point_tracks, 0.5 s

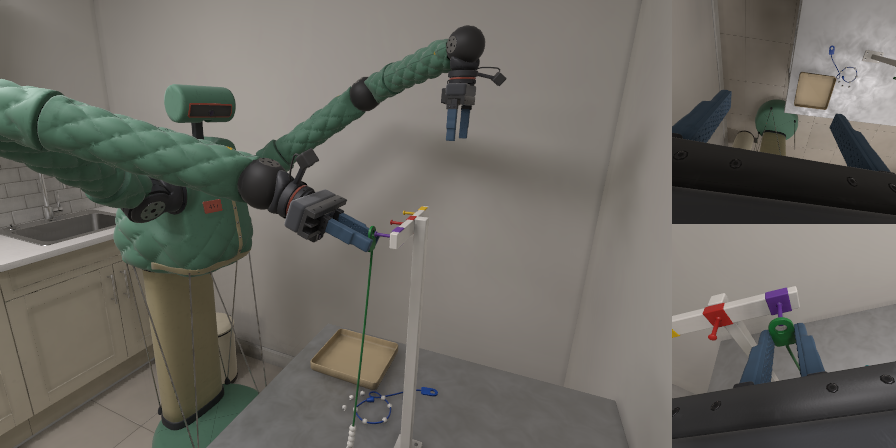R 49 25 596, 84 45 -31, -45 25 -86, 24. L 310 -228 972, -1 96 28, -52 24 -82, 110. Camera 657, 1 -96 -28
0: (304.1, 205.2, 0.632)
1: (371.7, 234.8, 0.615)
2: (361.1, 242.8, 0.577)
10: (460.9, 83.9, 0.939)
11: (449.2, 135.0, 0.919)
12: (462.7, 132.8, 1.025)

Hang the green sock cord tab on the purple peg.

0: (313.0, 206.3, 0.625)
1: (379.1, 238.4, 0.597)
2: (374.4, 242.2, 0.579)
10: (460.7, 83.7, 0.939)
11: (449.0, 134.8, 0.919)
12: (462.5, 132.6, 1.026)
